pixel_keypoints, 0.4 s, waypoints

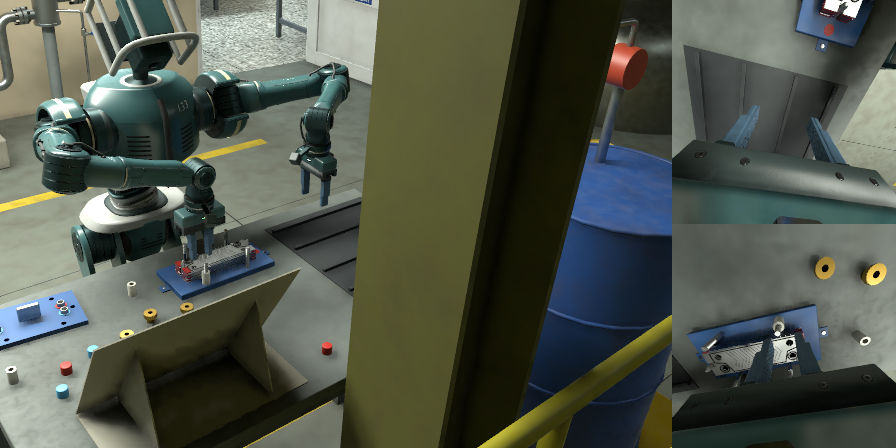R -323 67 1722, -7 86 50, -77 27 -58, 30. L -56 -75 1866, -6 86 50, -63 -42 65, 68. Base. Camera 1041, 6 -86 -50

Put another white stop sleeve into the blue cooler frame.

R298503473309552487283565481 L480393500 B500500500
